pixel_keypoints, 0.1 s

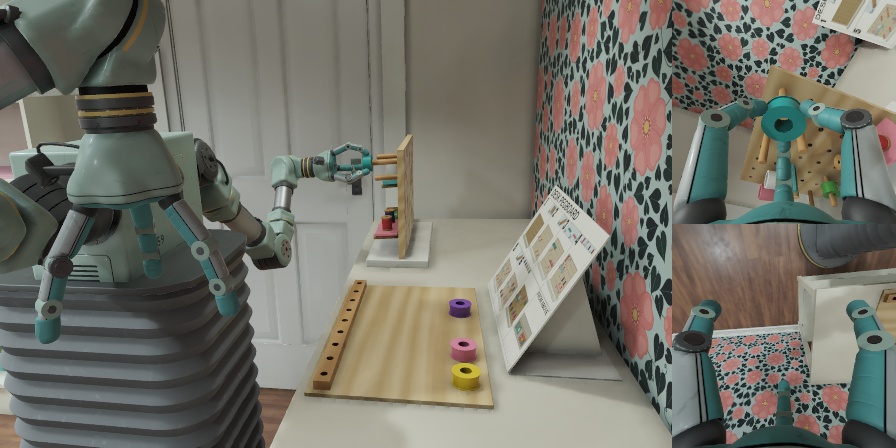R -173 65 474, 5 96 27, 71 -22 67, 142, tips 0 -82 147, 71 41 147, -71 41 147. L 84 -172 1491, 98 -5 -20, -7 83 -56, 43, tips 0 29 146, 25 -15 146, -26 -15 146. Base. Camera 530, -5 -96 -26

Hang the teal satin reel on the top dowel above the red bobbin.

R290409499215651500386568500t500500500i500500500 L495412497536417500536398495t500489496i486508494m515507494 B500500500
